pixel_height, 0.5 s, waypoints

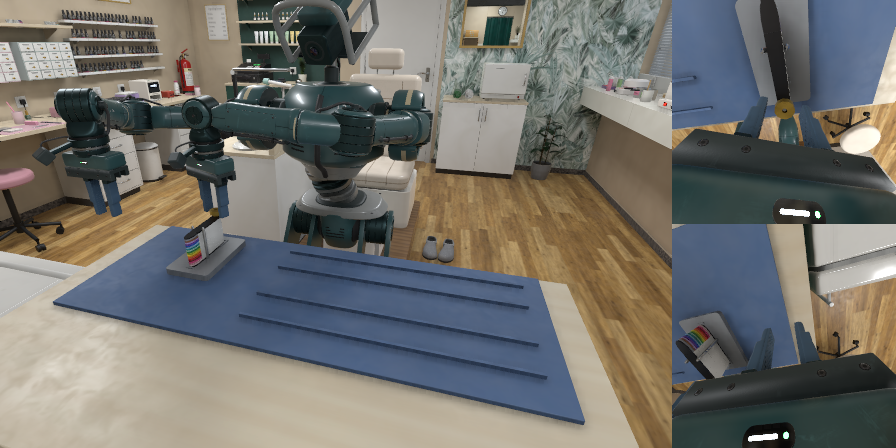R -477 314 736, 0 100 -1, -96 0 28, 30. L -267 333 783, 0 100 0, -79 0 62, 45. Base. Camera 442, 0 43 90, 100 0 0

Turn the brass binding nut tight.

R107208128501500500500 L211180174500500500500 B500500500
